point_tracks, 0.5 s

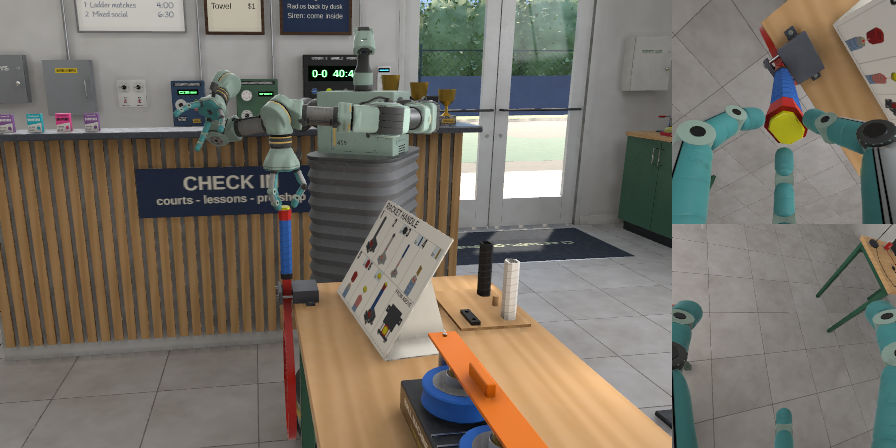R -429 -293 1779, -26 76 -59, -92 -2 39, 142, tips 0 -82 147, 71 41 147, -71 41 147. L -141 -56 1528, 3 97 24, 100 -4 6, 39, tips 0 27 146, 24 -14 147, -23 -13 147. Base. Camera 598, -1 -97 -25
0: (212.5, 104.8, 1.851)
1: (219.5, 128.0, 1.748)
2: (176.4, 130.5, 1.811)
3: (0.000, -0.082, 0.147)
4: (0.071, 0.041, 0.147)
5: (-0.071, 0.041, 0.147)
10: (280.3, 157.4, 1.499)
11: (293.4, 201.6, 1.530)
12: (271.5, 202.4, 1.527)
13: (0.000, 0.027, 0.146)
14: (0.024, -0.014, 0.147)
15: (-0.023, -0.013, 0.147)
base: (0.000, 0.000, 0.000)

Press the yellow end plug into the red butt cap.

0: (212.6, 104.8, 1.851)
1: (219.6, 128.0, 1.748)
2: (176.5, 130.4, 1.811)
10: (282.0, 153.3, 1.495)
11: (294.5, 197.9, 1.526)
12: (272.1, 198.4, 1.522)
13: (0.000, 0.028, 0.147)
15: (-0.023, -0.014, 0.147)
